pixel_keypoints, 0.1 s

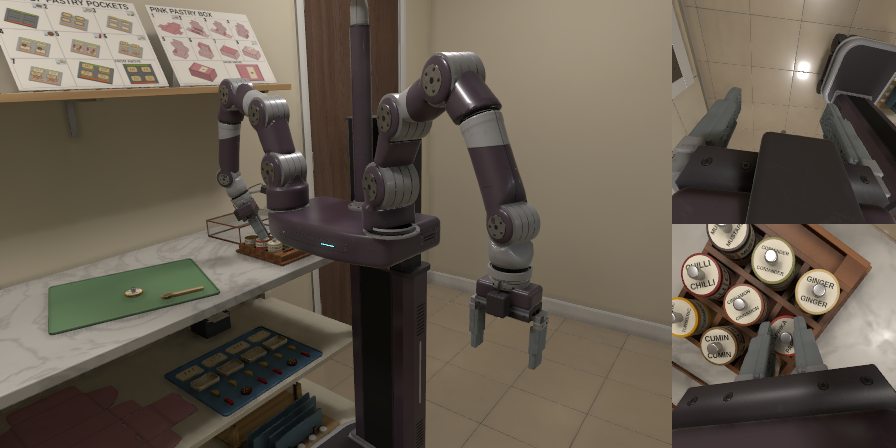R -245 33 1619, 46 85 27, 6 27 -96, 24. L 290 214 828, 4 96 28, -71 -17 69, 94. Base. Camera 542, -4 -96 -27

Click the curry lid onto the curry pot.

R407463495425506496424511496 L671587500 B500500500
